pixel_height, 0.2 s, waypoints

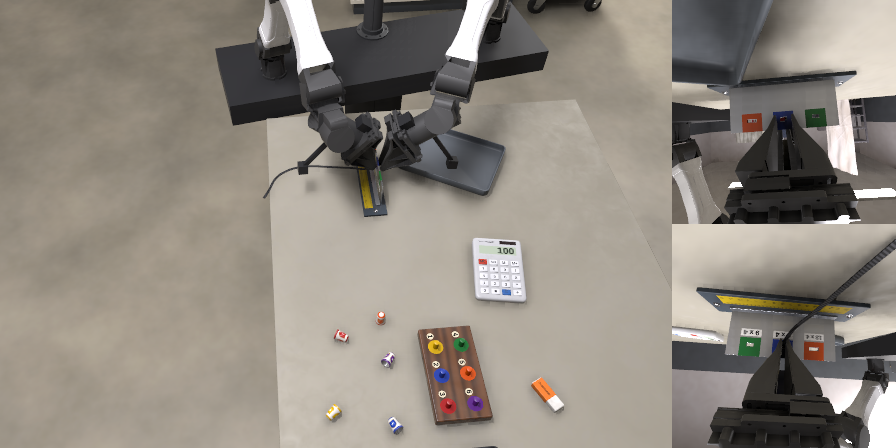R 81 1019 972, 75 65 8, -10 -1 99, 5. L 111 1015 973, -83 54 -9, 11 1 -99, 20. Camera 1075, 0 78 62, 100 0 0

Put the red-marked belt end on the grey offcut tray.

R369165056500500500495 L383163060501500500480
